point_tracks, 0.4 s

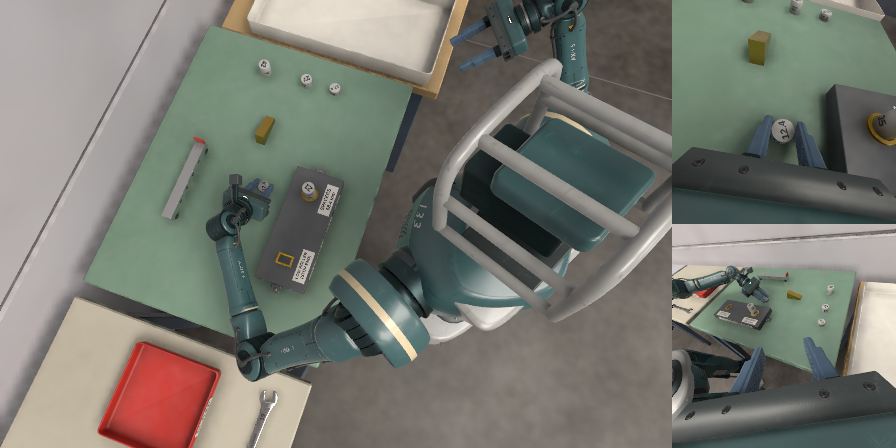R 270 -370 842, -81 30 50, -22 -95 22, 54. L -199 -104 1062, 29 -53 80, 93 37 -9, 32. Base. Camera 1027, 0 -23 -97
0: (517.7, 21.2, 0.783)
1: (464.7, 66.9, 0.834)
2: (454.8, 37.7, 0.851)
10: (240.9, 206.7, 0.966)
11: (270.8, 188.4, 1.060)
12: (253.6, 181.6, 1.064)
base: (0.000, 0.000, 0.000)

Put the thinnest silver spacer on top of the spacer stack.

10: (240.5, 206.1, 0.960)
11: (268.7, 187.0, 1.054)
12: (255.0, 181.6, 1.058)
